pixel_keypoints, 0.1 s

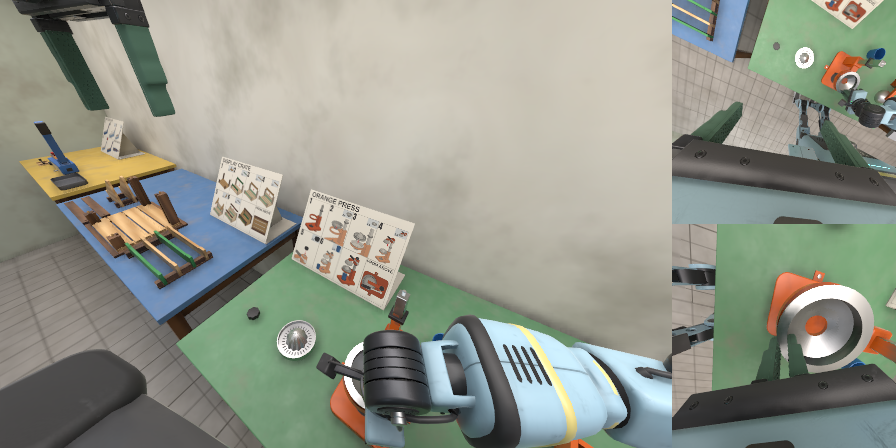R 69 323 397, 2 74 68, 11 -67 73, 12. L -243 -141 257, 0 82 57, 93 21 -31, 110. Base. Camera 652, 0 -83 -56

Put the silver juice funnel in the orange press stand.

R546733526538780513538758494 L212107499
